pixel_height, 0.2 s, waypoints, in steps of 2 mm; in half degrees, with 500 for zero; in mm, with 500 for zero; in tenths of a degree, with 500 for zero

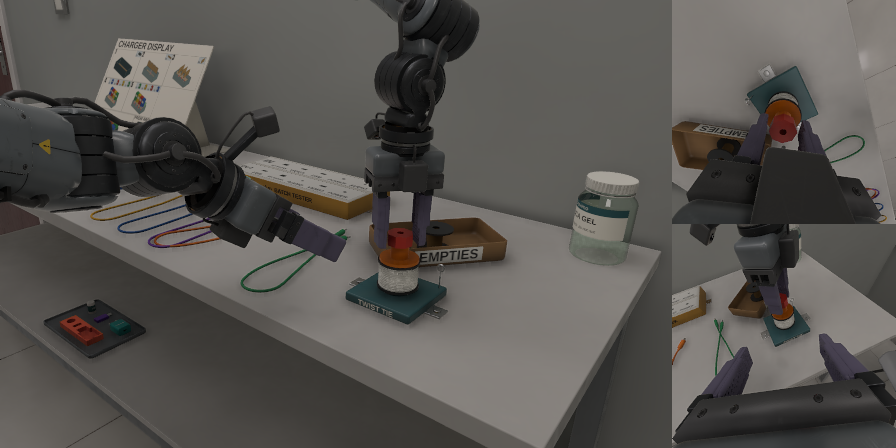R -30 252 605, 69 56 47, 56 0 -83, 94. L 93 290 690, 0 100 0, -98 0 -21, 45. Base. Camera 1337, 1 37 93, 100 -2 0

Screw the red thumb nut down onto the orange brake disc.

R307232543 L399235524500445500500 B500500500
